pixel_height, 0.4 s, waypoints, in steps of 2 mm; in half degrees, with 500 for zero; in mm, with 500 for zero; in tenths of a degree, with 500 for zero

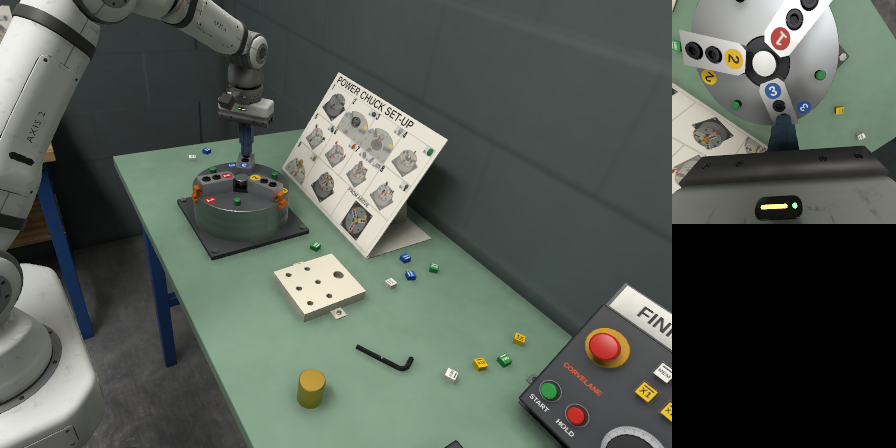R -149 476 934, 1 100 1, -98 0 20, 0. Base. Camera 1474, 7 58 81, 99 -12 0

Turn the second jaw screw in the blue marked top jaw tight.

R246151496498501500501 B500500500
